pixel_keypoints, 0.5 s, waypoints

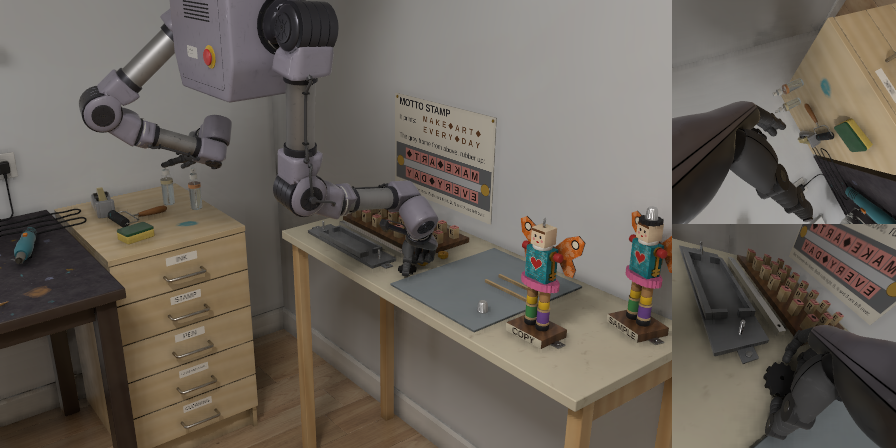R 187 119 1975, -14 90 40, 32 -34 88, 32, tips 15 14 111, 24 79 111, 5 44 75, -11 40 66, -27 37 60. L -458 -172 2181, -89 38 26, -22 13 -97, 96, tips 15 12 123, 26 -105 124, 5 -106 125, -16 -106 122, -40 -102 103. Base. Camera 1643, -3 -93 -37

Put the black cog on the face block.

R579507501569575503572564499t500505497i499495498m500500500r500501500l500500500 L374383500 B500500500
